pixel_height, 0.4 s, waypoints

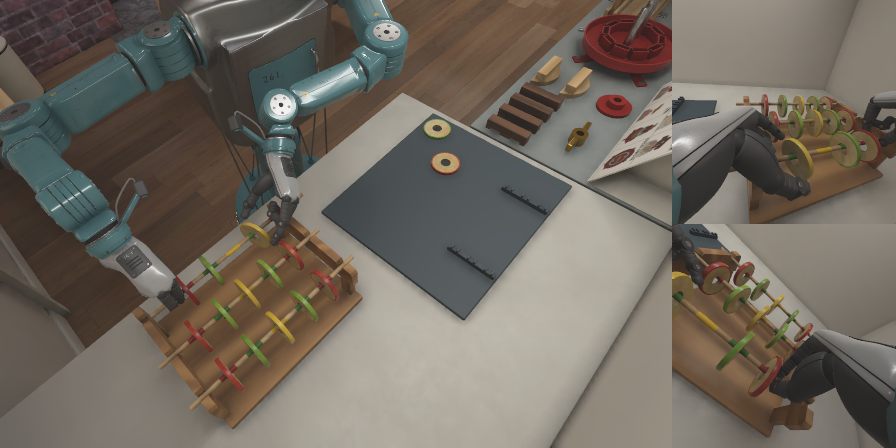R -320 638 292, 0 100 0, 71 0 -71, 0, tips 16 36 125, 17 54 126, 6 45 67. L -186 637 431, -55 63 -55, -71 0 70, 48, tips 15 -4 125, 15 -90 125, 7 -44 73. Base. Camera 742, -6 83 56, 100 7 0

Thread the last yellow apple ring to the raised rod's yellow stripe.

R183289104500500500501t500507498i501494498m500500500 L270203142506498495501t500501500i500500500 B500500500
